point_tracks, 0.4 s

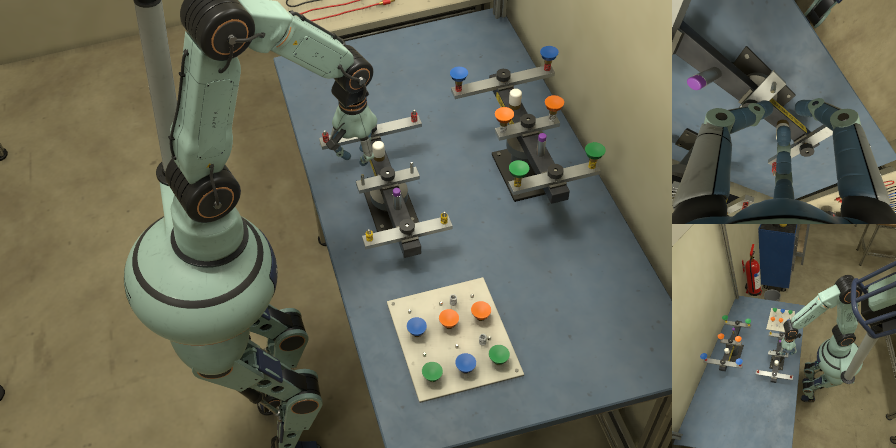R 49 -157 1941, 9 61 79, -48 -67 57, 30, tips 0 -23 146, 20 11 147, -20 11 146. Base. Camera 1597, -9 -62 -78
0: (353.1, 114.5, 1.847)
1: (362.4, 159.7, 1.927)
2: (351.3, 145.8, 1.955)
3: (0.000, -0.023, 0.146)
4: (0.020, 0.011, 0.147)
5: (-0.020, 0.011, 0.146)
base: (0.000, 0.000, 0.000)

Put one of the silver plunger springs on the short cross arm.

0: (383.9, 146.1, 1.783)
1: (392.6, 191.8, 1.862)
2: (380.7, 177.2, 1.891)
